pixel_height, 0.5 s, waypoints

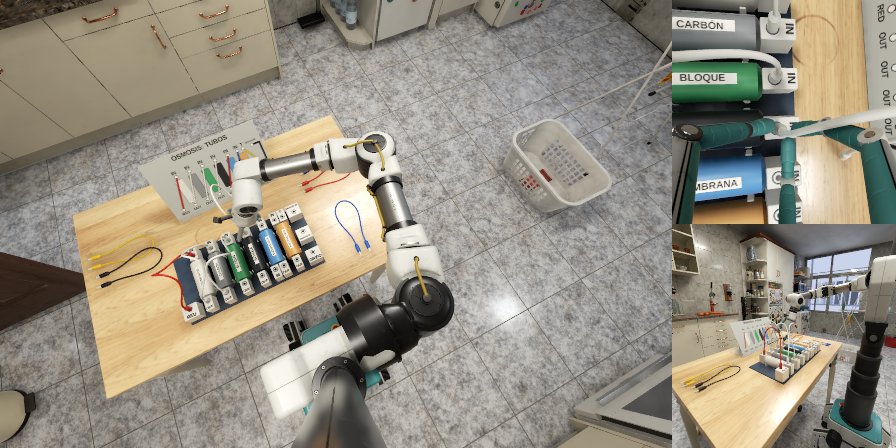R -336 1008 372, -33 94 5, 9 -2 100, 15, tips 0 -17 198, 10 9 198, -6 8 196. Base. Camera 1123, 0 93 36, 100 0 0

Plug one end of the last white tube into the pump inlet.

R240227117494500461499t500504501i500497501m496498504 B500500500
